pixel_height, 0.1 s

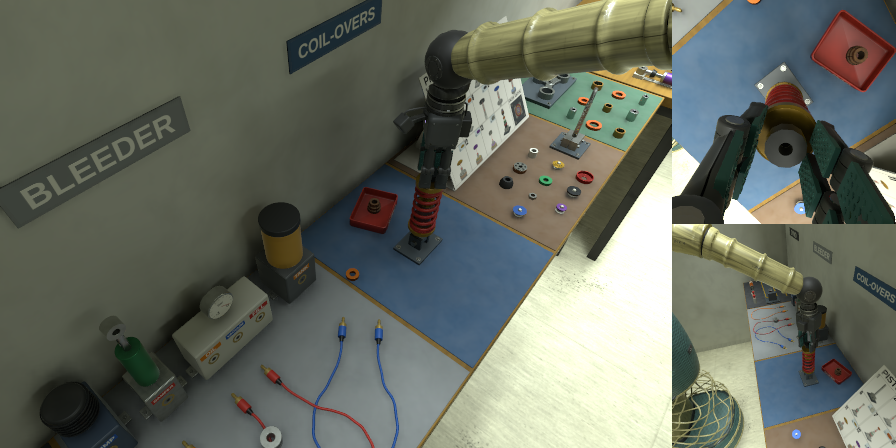R 181 592 669, 1 100 0, 8 -1 100, 39. Camera 818, -1 74 67, 100 1 0

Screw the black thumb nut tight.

R432170227500448500500
